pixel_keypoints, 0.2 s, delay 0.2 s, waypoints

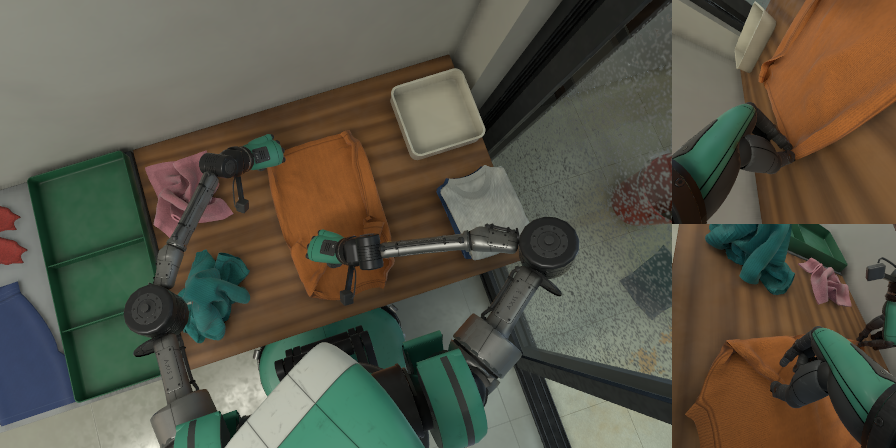R -29 91 1120, 4 25 97, -95 -28 11, 14, tips 15 26 124, 15 67 126, 6 44 74, -10 40 66, -21 39 60. L -169 -169 1181, -9 -13 99, -95 30 -5, 0, tips 14 -36 126, 17 -51 125, 6 -45 65, -10 -42 57, -22 -41 52. Base. Camera 1164, 0 -17 -99

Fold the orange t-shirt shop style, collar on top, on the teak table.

R484540506495557505480550506t500500500i500500500m500500499r500500500l500500500 L432401500t501488497i501509497m500500500r500499499l500500500 B500500500
